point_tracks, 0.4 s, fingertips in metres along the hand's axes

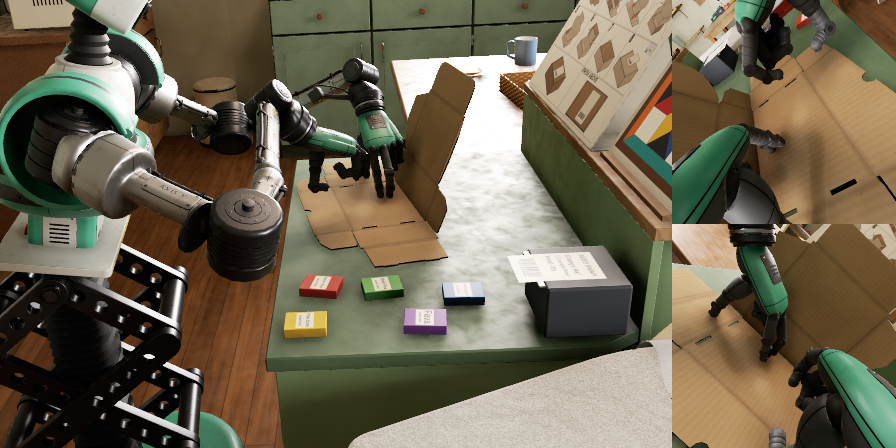R 10 -67 1366, 17 87 46, 91 -31 27, 30, tips 16 16 107, 16 78 108, 6 44 74, -10 40 66, -22 39 60. L 78 -84 1498, 8 91 40, -26 -37 89, 96, tips 16 10 123, 24 -106 124, 6 -107 125, -10 -40 66, -21 -39 60. Base. Camera 567, -5 -91 -42
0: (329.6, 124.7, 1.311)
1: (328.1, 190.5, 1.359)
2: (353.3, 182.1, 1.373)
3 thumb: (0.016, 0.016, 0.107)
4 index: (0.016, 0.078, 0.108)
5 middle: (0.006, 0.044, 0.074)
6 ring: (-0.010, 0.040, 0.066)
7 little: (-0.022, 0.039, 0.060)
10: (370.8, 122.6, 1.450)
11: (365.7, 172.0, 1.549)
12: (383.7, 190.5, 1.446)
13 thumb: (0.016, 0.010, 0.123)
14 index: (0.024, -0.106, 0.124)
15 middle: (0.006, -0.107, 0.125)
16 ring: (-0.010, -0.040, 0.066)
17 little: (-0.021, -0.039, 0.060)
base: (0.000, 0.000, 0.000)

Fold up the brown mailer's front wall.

0: (315.5, 129.5, 1.310)
1: (314.6, 195.1, 1.359)
2: (339.8, 186.8, 1.372)
3 thumb: (0.016, 0.016, 0.106)
5 middle: (0.006, 0.043, 0.073)
6 ring: (-0.010, 0.041, 0.066)
7 little: (-0.021, 0.039, 0.060)
10: (371.5, 129.0, 1.452)
11: (366.0, 177.4, 1.550)
12: (381.9, 196.4, 1.455)
13 thumb: (0.012, 0.007, 0.123)
15 middle: (0.010, -0.102, 0.126)
16 ring: (-0.010, -0.040, 0.067)
17 little: (-0.021, -0.039, 0.059)
